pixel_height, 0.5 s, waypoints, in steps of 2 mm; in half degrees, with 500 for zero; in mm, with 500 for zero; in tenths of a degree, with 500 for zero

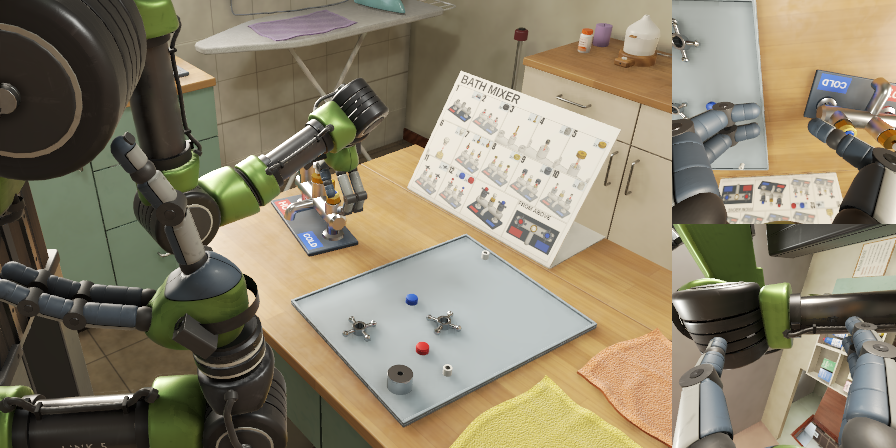R -192 262 420, -72 -69 -5, -69 72 -6, 126, tips 0 -75 146, 12 74 147, -12 74 147. L 5 657 1119, 0 100 1, -46 -1 89, 47, tips 0 33 129, 12 -31 131, -12 -31 131. Base. Camera 1666, 0 53 85, 100 0 0

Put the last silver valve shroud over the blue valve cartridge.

R070223702500500500500i500500500m500500500 L372275493499545500501t500500500i500499500m500499500 B500500500
